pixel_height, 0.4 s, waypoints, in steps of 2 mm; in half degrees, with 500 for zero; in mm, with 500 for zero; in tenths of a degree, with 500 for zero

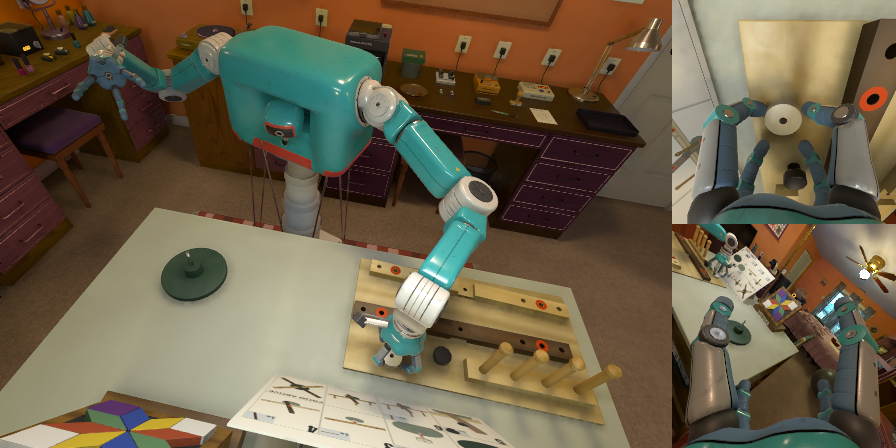R -518 396 785, 43 7 -90, -90 8 -43, 126, tips 0 -73 123, 72 0 123, 0 72 123, -72 0 123. L 177 669 280, 1 100 1, -57 0 82, 54, tips 0 34 123, 34 0 123, 0 -34 123, -34 0 123. Base. Camera 1510, 6 72 69, 100 -8 0

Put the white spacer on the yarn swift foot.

L392355411500500500501t500499500i500500500m500500500r500500500 B500500500
